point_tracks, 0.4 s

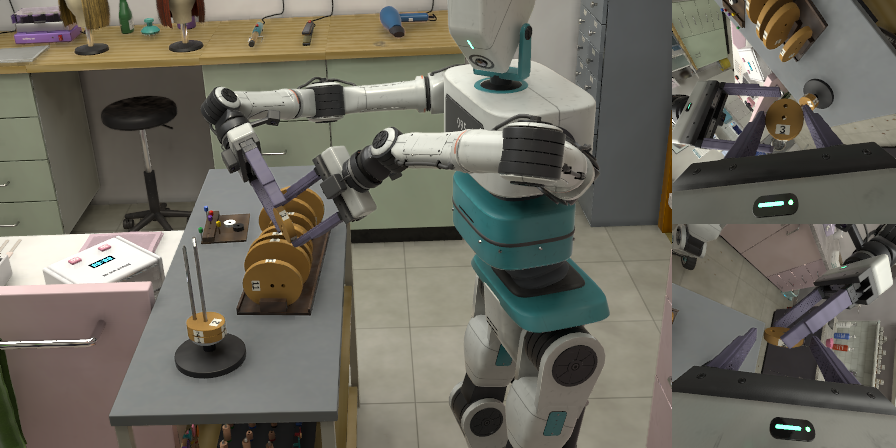R -104 -21 1637, 47 80 -37, -1 -41 -91, 100. L -83 -4 1629, -70 46 55, 46 88 -16, 70. Base. Camera 994, -6 -89 -45
0: (250.3, 160.8, 1.681)
1: (280.6, 224.9, 1.691)
2: (276.5, 197.3, 1.582)
10: (335.4, 189.1, 1.563)
11: (300.7, 242.3, 1.621)
12: (278.8, 199.5, 1.636)
base: (0.000, 0.000, 0.000)

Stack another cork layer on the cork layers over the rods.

0: (244.3, 141.4, 1.719)
1: (275.3, 204.5, 1.743)
2: (262.8, 181.1, 1.618)
10: (335.3, 188.9, 1.563)
11: (299.1, 239.2, 1.623)
12: (280.2, 202.3, 1.635)
